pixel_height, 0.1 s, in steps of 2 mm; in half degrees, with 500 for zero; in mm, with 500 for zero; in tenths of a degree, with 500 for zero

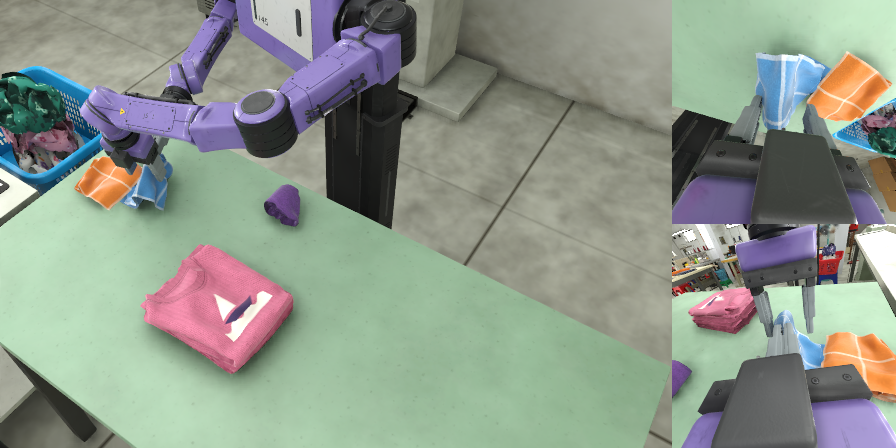R -398 918 1006, -20 14 -97, -98 0 20, 3. L -414 942 957, 7 97 23, -96 0 29, 60. Base. Camera 1835, 0 76 65, 100 0 0

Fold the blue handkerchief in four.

R154146458500500500497 L145169446500500500491 B500500500
